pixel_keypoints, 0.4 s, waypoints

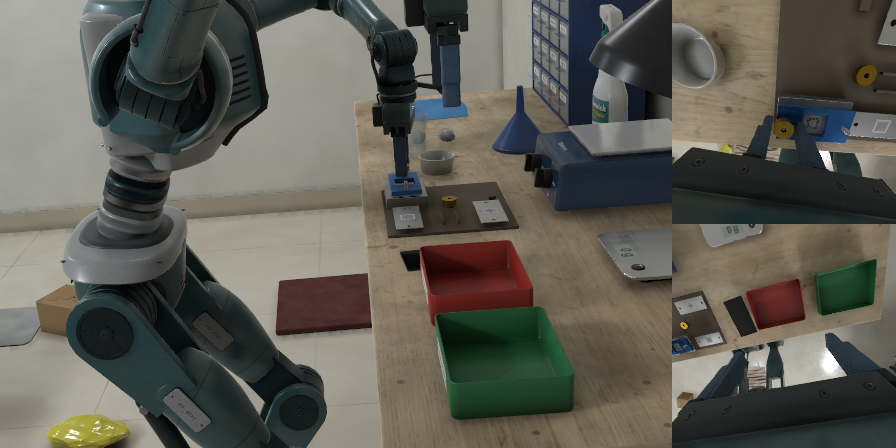R 134 -169 1175, 8 94 34, 0 34 -94, 110. L 118 -103 1701, 8 93 35, -14 35 -92, 31. Base. Camera 549, -8 -94 -34

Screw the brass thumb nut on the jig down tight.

R604147500 L561314500577416504554410496 B500500500
